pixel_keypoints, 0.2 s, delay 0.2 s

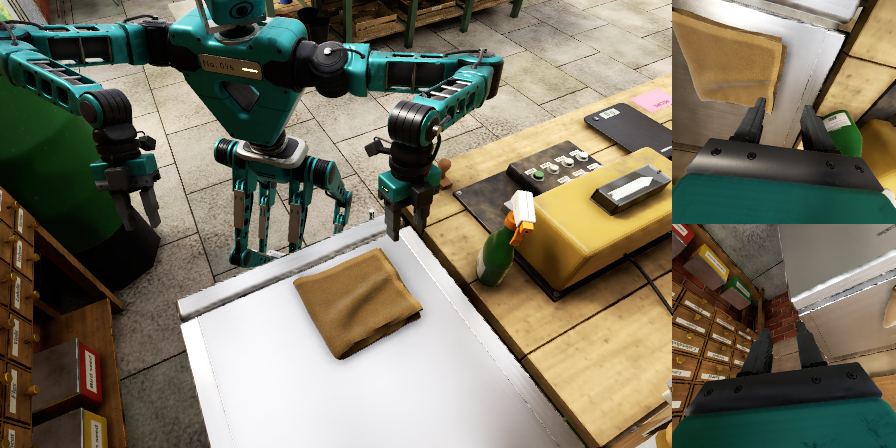R -371 -5 720, 9 91 40, 99 -12 6, 35. L 132 5 703, 8 74 67, 88 -36 30, 50. Camera 697, -3 -62 -79

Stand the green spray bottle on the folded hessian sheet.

R288403500 L576415489588489486556507489
